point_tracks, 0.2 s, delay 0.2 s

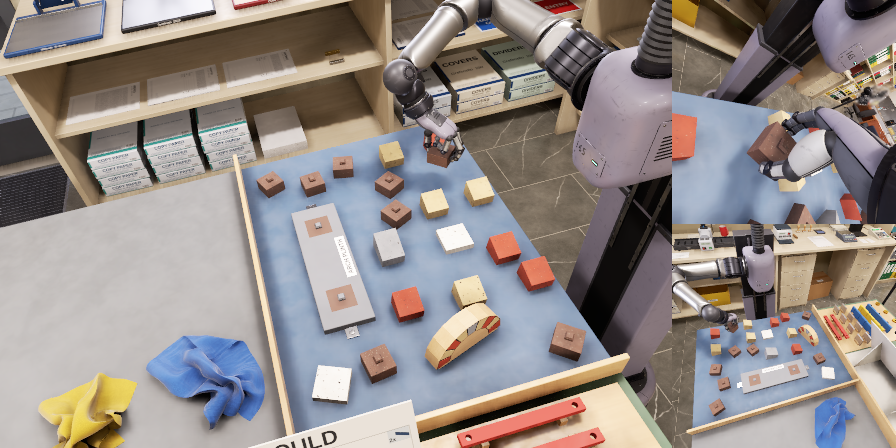R 237 -159 1190, 10 67 73, 85 33 -42, 43, tips 13 10 105, 20 65 105, 6 65 105, -8 35 47. Base. Camera 868, -10 -68 -73
0: (444.1, 106.5, 1.102)
1: (428.4, 147.6, 1.203)
2: (454.6, 155.3, 1.177)
3: (0.013, 0.010, 0.105)
4: (0.020, 0.065, 0.105)
5: (0.006, 0.065, 0.105)
6: (-0.008, 0.035, 0.047)
base: (0.000, 0.000, 0.000)

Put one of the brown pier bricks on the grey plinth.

0: (425.2, 106.4, 1.080)
1: (418.4, 146.2, 1.183)
2: (429.0, 158.7, 1.151)
3: (0.014, 0.033, 0.100)
4: (0.019, 0.054, 0.103)
5: (0.005, 0.054, 0.102)
